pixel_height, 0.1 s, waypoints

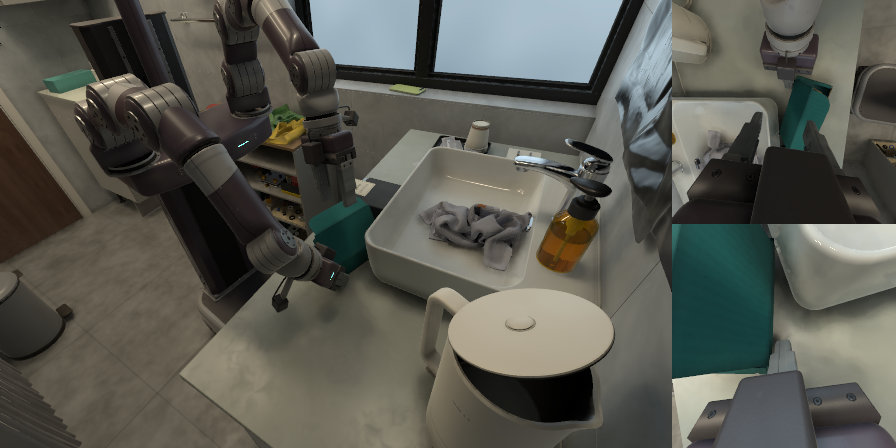R -27 534 446, 46 81 37, 76 -14 -64, 0. L -24 357 507, 11 96 -26, -68 27 68, 60. Base. Camera 559, -5 64 76, 100 7 0

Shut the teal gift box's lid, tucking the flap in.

R341278026500500500500 L336196202501500501484 B500500500
